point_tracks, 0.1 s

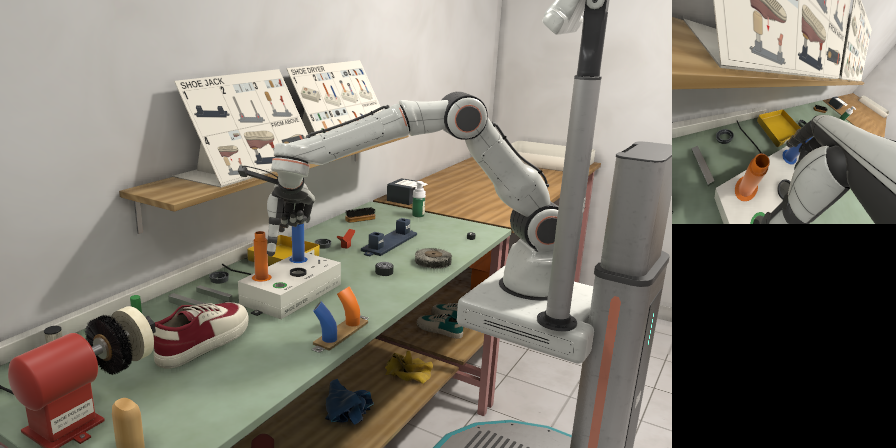R -157 35 1670, -18 91 37, 9 -36 93, 99, tips 21 -16 175, 22 147 177, 9 62 106, -14 57 94, -30 56 84. Base. Camera 762, 0 -95 -32
0: (282.6, 194.3, 1.626)
1: (271.9, 244.9, 1.615)
2: (279.8, 228.1, 1.725)
3: (0.021, -0.016, 0.175)
4: (0.022, 0.147, 0.177)
5: (0.009, 0.062, 0.106)
6: (-0.014, 0.057, 0.094)
7: (-0.030, 0.056, 0.084)
base: (0.000, 0.000, 0.000)

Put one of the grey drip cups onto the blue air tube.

0: (284.9, 194.5, 1.627)
1: (274.2, 244.4, 1.620)
2: (281.4, 228.4, 1.723)
3: (0.021, -0.007, 0.176)
4: (0.021, 0.143, 0.178)
